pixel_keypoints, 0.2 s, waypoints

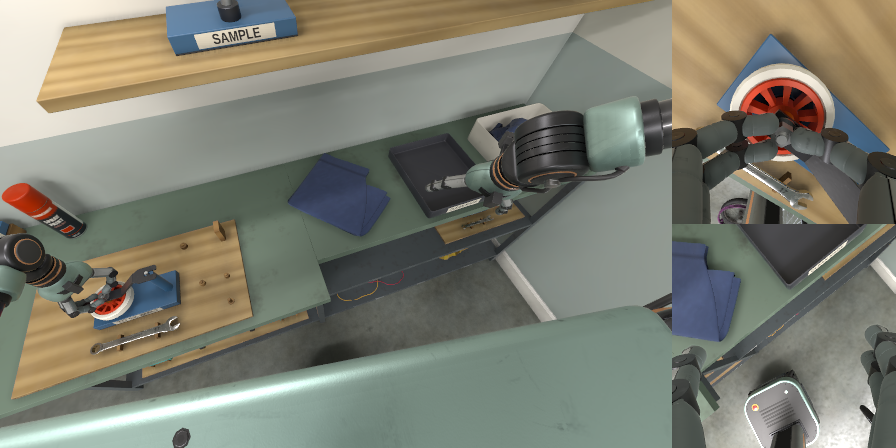R 272 -58 564, 5 14 99, 96 26 -8, 126, tips 0 -75 146, 12 74 147, -12 74 147. L -574 178 673, 0 53 85, 52 -72 45, 8, tips 0 14 130, 12 -12 131, -12 -12 131. Base. Camera 1574, 0 -53 -85

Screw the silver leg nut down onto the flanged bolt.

R660431500 L228580500273601498265611503t500502500i500505500m500506500 B500500500
